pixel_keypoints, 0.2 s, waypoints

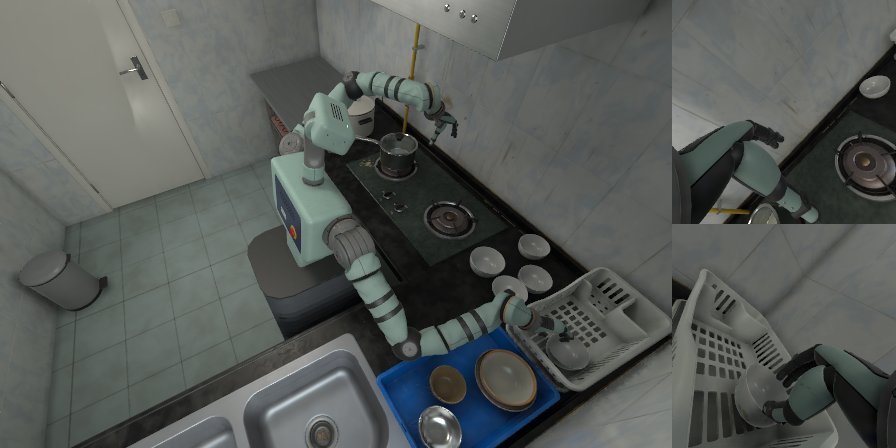R 632 325 906, 46 64 61, 84 -9 -54, 29, tips 13 18 104, 18 60 105, 3 60 105. L 371 -295 1079, 5 64 77, -89 37 -25, 81, tips 13 10 103, 18 -89 104, 3 -90 105. Base. Camera 1061, -5 -64 -77

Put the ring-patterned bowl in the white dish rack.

R706617492699644493716644501t500500500i500500500m500500500 L613324500593379500617365500 B501500501
